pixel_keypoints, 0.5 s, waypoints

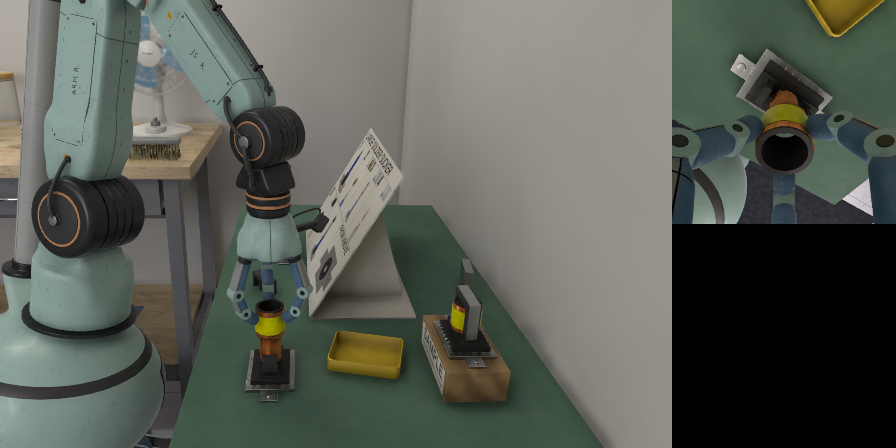R -96 123 792, -3 94 35, 17 35 -92, 38, tips 0 -26 146, 24 13 146, -23 14 146. Base. Camera 501, 3 -94 -35

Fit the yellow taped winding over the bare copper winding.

R432522506433625497434648515t500511496i485492493m515491494 B500500500
